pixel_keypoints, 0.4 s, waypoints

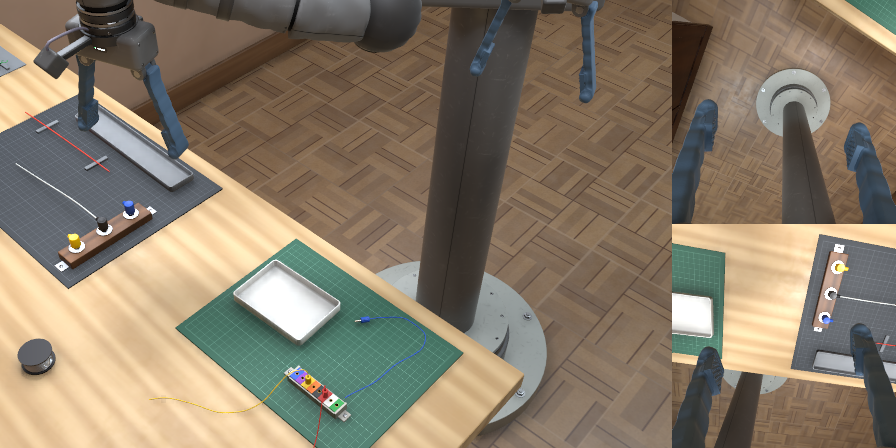R -267 -120 1041, -1 72 70, -92 -29 28, 124. L 248 -186 1005, -1 71 70, -92 -29 28, 124. Camera 879, 1 -72 -70

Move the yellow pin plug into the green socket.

R287257496353395496258357494
